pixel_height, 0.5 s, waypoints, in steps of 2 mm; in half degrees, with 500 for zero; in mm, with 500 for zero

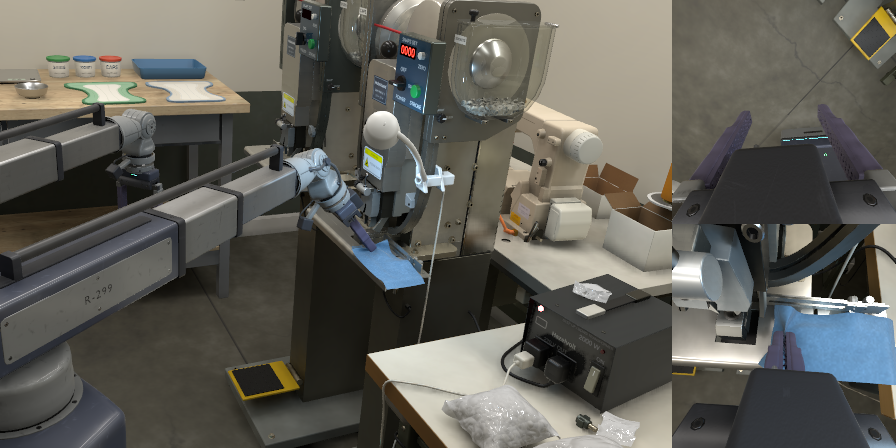R 121 610 1356, 57 78 27, 42 0 -91, 2. L -401 664 1492, 0 100 0, 94 0 -34, 80. Camera 1486, 3 39 92, 100 -8 0

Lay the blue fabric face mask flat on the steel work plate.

R368244438500500500515 L140224411
